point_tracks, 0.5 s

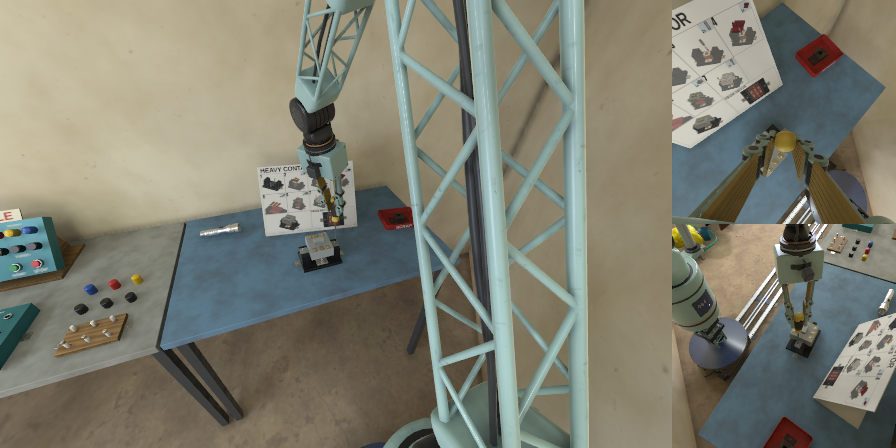R -6 -62 861, 15 64 75, 82 34 -46, 32. Base. Head -20 38. Camera 725, 0 -79 -61
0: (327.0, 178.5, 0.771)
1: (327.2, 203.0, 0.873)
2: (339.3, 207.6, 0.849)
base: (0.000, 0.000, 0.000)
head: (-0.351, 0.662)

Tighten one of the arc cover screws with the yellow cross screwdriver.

0: (333.3, 179.4, 0.766)
1: (331.4, 205.2, 0.861)
2: (337.1, 205.3, 0.861)
